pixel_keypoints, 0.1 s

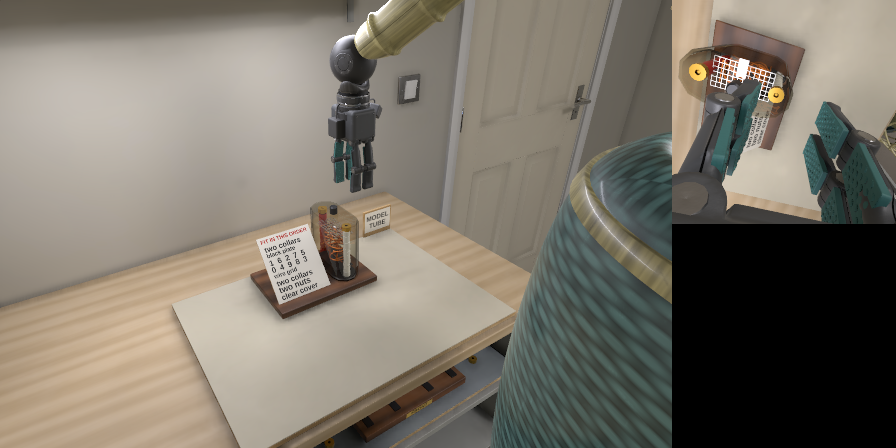R 36 -98 925, 2 88 48, 54 40 -74, 48. Base. Camera 648, -2 -87 -49

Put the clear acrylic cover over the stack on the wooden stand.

done
